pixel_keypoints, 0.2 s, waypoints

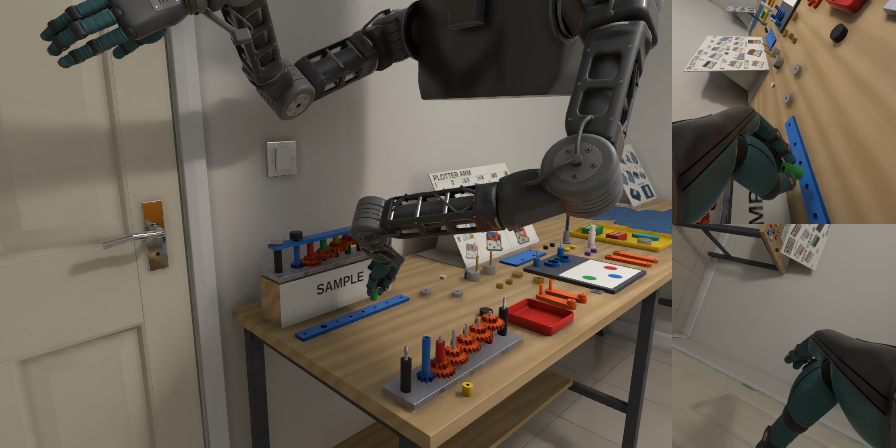R -324 -228 627, -86 40 31, -16 37 -91, 96, tips 15 -12 123, 21 106 124, 4 106 125, -13 107 122. L 86 144 1032, -30 82 48, -65 19 -73, 8, tips 15 -34 124, 24 -58 126, 6 -57 125, -10 -42 57. Base. Camera 451, -2 -97 -23

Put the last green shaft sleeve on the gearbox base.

R326172499 L571530466546601463550596460t501494498i499505499m500502499r500500500
